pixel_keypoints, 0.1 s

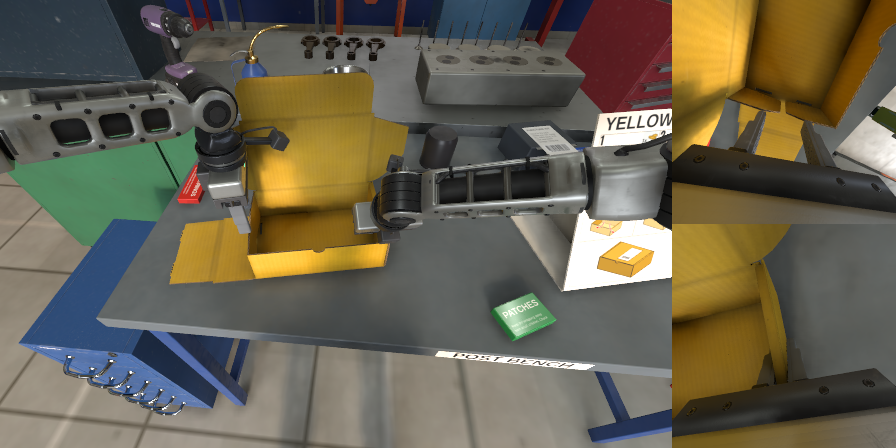R 81 7 622, -5 21 98, 99 -9 7, 10. L -165 -17 549, 0 66 75, 18 74 -65, 50. Base. Head 0 49. Camera 498, 0 -66 -75

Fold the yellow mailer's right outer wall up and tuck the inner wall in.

R552497534533514529545512528 L374404498397506501392465497 B500500500
